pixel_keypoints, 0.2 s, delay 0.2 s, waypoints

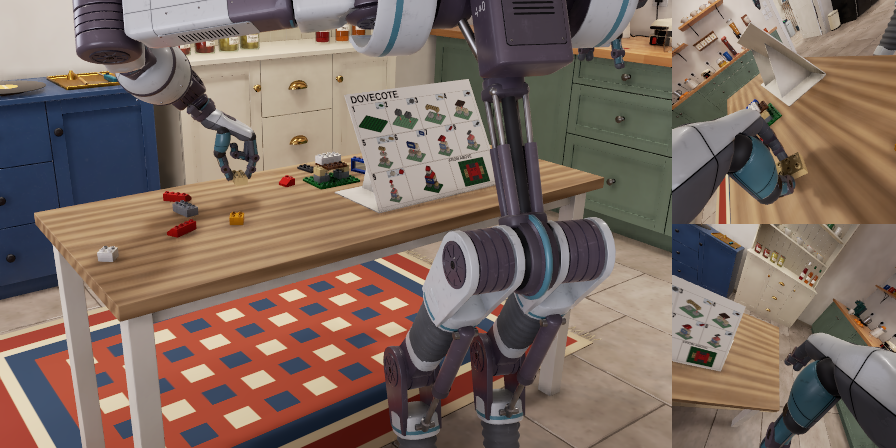R 650 -408 1766, 0 93 36, -26 -35 90, 119, tips 21 -14 152, 30 130 154, 6 130 155. L -248 -131 1837, 2 93 37, -92 15 -35, 12, tips 21 -36 153, 24 -81 154, 9 -55 80. Base. Camera 594, 0 -94 -35

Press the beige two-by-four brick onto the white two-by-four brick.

R769176501780258501746246501 L432329521431397523438398516t502478493i503522493m500500500 B500500500
